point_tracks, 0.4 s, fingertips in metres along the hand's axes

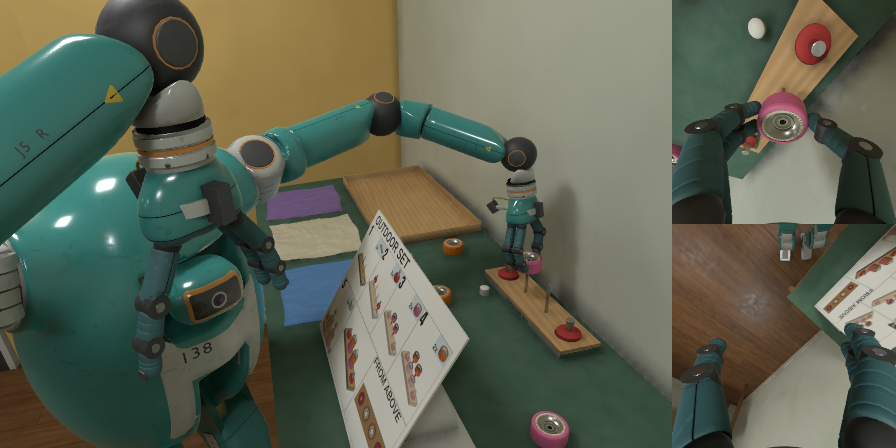R -110 81 441, 9 90 43, 57 -41 71, 126, tips 0 -75 146, 12 74 147, -12 74 147. L 423 76 1047, 20 93 29, 76 -34 55, 48, tips 0 33 145, 12 -32 147, -12 -33 147. Base. Camera 667, -9 -90 -43
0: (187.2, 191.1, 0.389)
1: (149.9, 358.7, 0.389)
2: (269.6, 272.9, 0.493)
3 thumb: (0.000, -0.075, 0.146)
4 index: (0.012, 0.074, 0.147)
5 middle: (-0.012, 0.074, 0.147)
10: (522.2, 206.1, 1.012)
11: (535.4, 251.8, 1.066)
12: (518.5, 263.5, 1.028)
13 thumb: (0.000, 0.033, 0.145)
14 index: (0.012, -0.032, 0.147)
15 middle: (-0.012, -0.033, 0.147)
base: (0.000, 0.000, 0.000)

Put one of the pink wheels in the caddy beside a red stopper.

0: (187.4, 191.2, 0.389)
1: (150.0, 358.6, 0.389)
2: (269.6, 272.9, 0.493)
10: (521.8, 210.2, 1.017)
11: (533.1, 256.8, 1.066)
12: (520.0, 266.1, 1.037)
13 thumb: (0.000, 0.025, 0.144)
14 index: (0.012, -0.025, 0.146)
15 middle: (-0.012, -0.025, 0.146)
